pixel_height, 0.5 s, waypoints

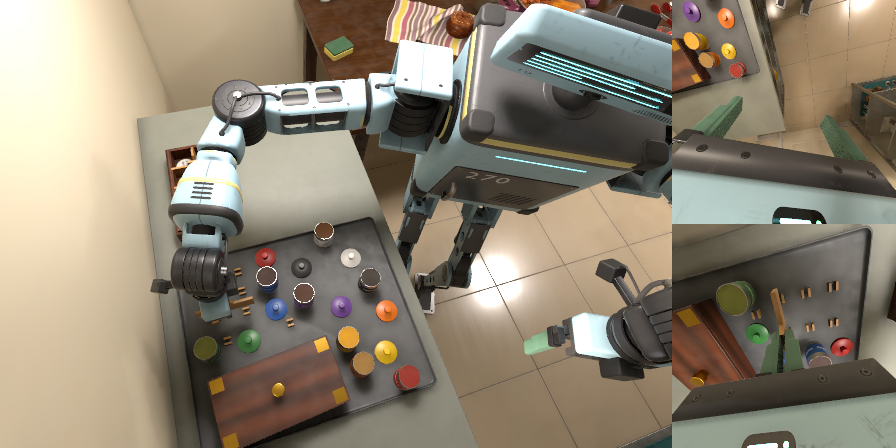R -175 832 224, 0 100 0, -30 0 95, 5. L 399 589 94, -1 100 0, 99 1 -15, 110. Base. Camera 946, 7 89 45, 100 -8 0

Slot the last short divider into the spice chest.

R208258148500500500495 L570352357500500499500 B500500500
